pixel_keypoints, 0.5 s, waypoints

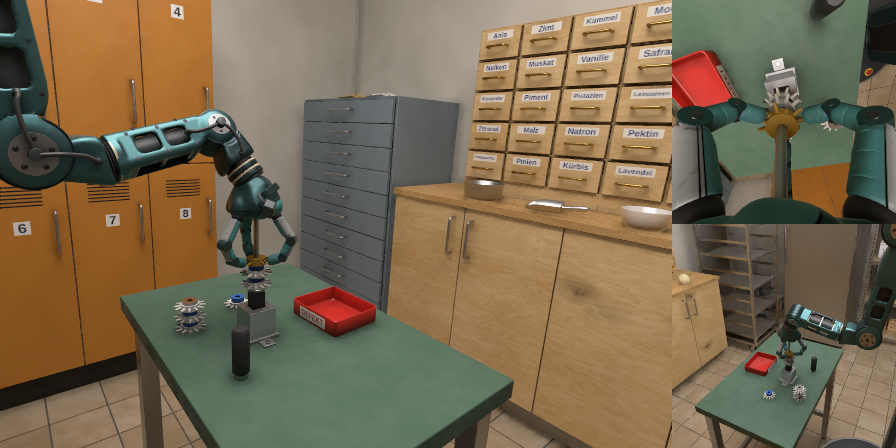R -150 73 747, -4 97 22, -100 -5 7, 45, tips 0 -31 137, 27 15 136, -27 16 136. Base. Camera 391, 4 -97 -23

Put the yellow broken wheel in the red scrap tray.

R418462499430559500406557498t500506498i492495497m508496497 B500500500
